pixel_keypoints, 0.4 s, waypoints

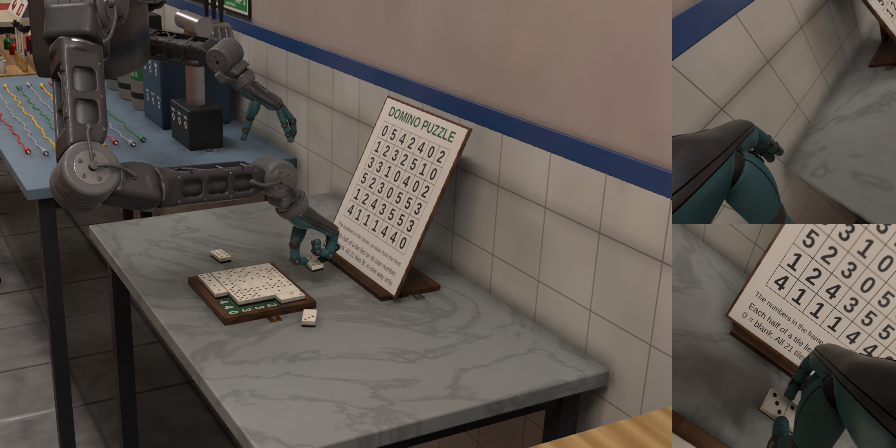R -45 84 1894, -7 95 30, 88 -8 46, 11, tips 18 28 107, 18 64 108, 6 43 67, -10 40 59. L -170 -217 2373, -2 94 34, -100 -4 5, 96, tips 15 12 123, 21 -106 124, 4 -106 125, -13 -107 122. Camera 755, 2 -94 -34

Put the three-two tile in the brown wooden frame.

R464478474459569473464565474t500503498i501495498m500500497r500501498 L431297500
